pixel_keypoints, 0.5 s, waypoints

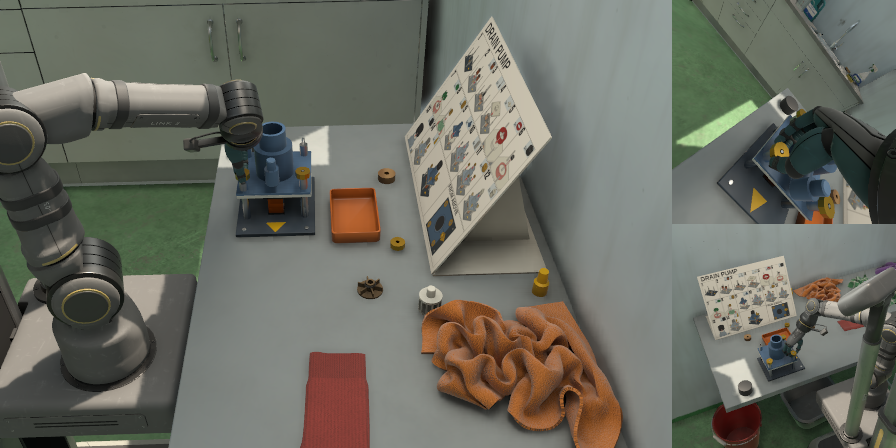R -165 -88 1219, 1 77 63, -13 -63 77, 17, tips 9 24 104, 18 52 104, 4 55 105. Base. Camera 809, -1 -77 -63

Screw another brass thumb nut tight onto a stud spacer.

R398330500409431499400412501t502497500i500504500m500502500 B500500500
